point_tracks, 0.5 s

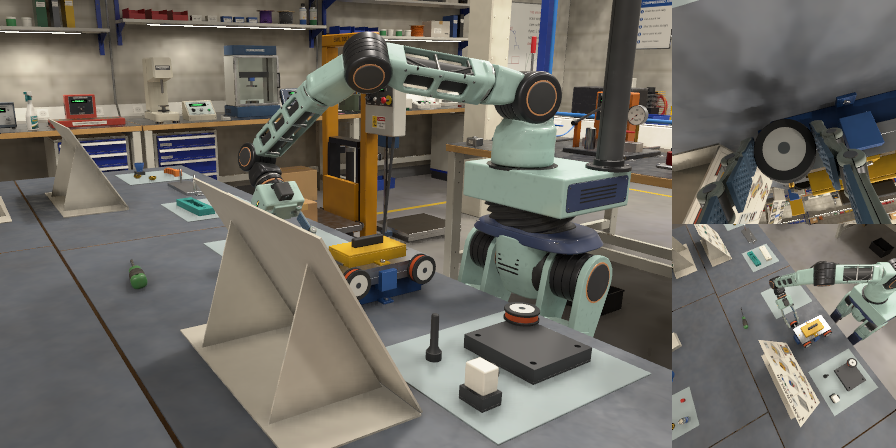R -65 69 1249, 41 78 -46, 84 -14 52, 56. Base. Camera 442, 0 -97 -26
0: (282.0, 211.6, 1.304)
1: (287.3, 259.5, 1.229)
2: (319.4, 253.5, 1.268)
base: (0.000, 0.000, 0.000)

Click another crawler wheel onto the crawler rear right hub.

0: (286.1, 211.7, 1.297)
1: (294.1, 259.6, 1.224)
2: (322.1, 254.1, 1.259)
